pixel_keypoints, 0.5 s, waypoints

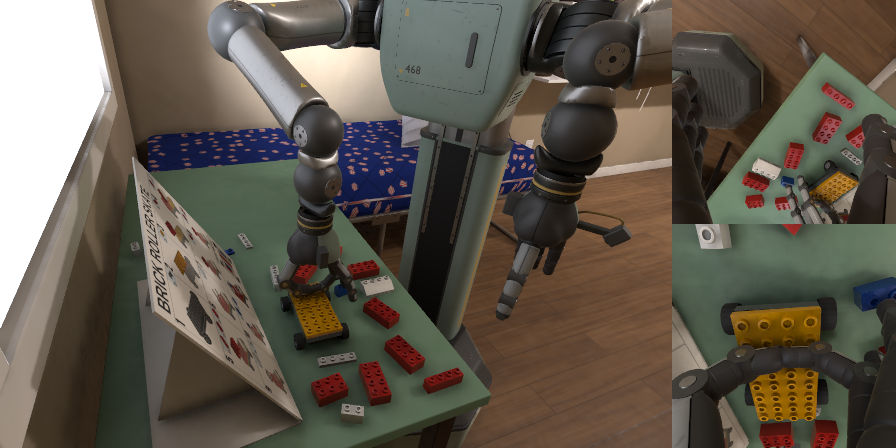R -48 131 742, -8 86 50, 93 -11 34, 0, tips 0 -8 125, 23 78 145, 0 4 126, -23 77 145. L 276 87 592, -5 86 51, -62 37 -69, 126, tips 0 76 145, 23 -74 147, 0 -74 147, -23 -74 147. Base. Camera 530, 5 -86 -50

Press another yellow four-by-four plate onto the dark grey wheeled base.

R474518481465601483476599483t500510497i500500500m500484493r500500500 L708480499 B500500500
